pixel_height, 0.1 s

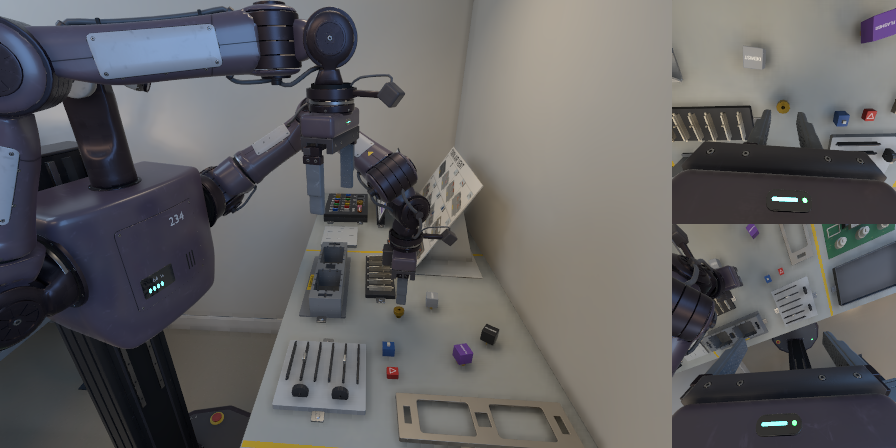R -7 181 497, 0 100 0, -37 0 -93, 110. L 138 466 617, 0 100 1, -20 1 -98, 36. Base. Camera 536, -1 43 90, 100 2 0

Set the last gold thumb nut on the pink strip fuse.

R333191355 L400298052499498500500 B500500500
